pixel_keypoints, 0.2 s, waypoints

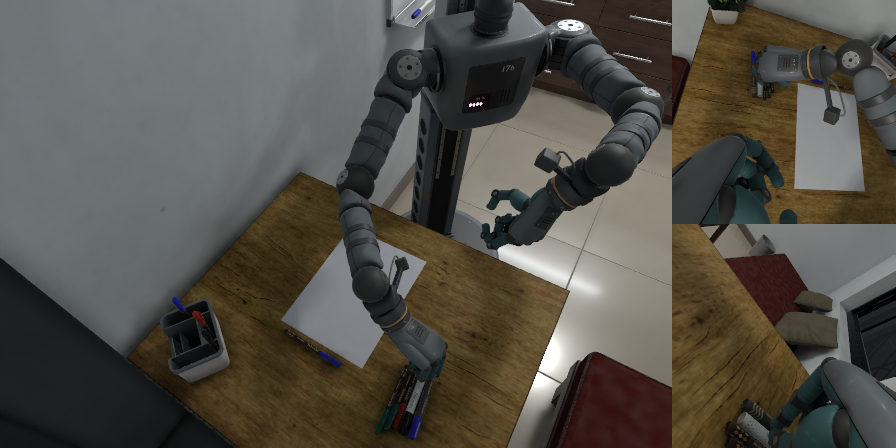R 167 279 856, 5 80 59, 87 26 -41, 0, tips 14 37 124, 18 48 125, 6 44 69, -10 41 61, -21 40 55. L 274 -15 821, -46 -14 88, 23 -97 -4, 12, tips 18 -27 107, 18 -66 108, 6 -43 74, -10 -40 66, -22 -39 59. Camera 1656, -8 -61 -79

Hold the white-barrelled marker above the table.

R591660506580716506590723507t500505499i500501499m500500500r500500500l500500500 L703501500649472500645501500t500500500i500500500m500500500r500500500l500500500
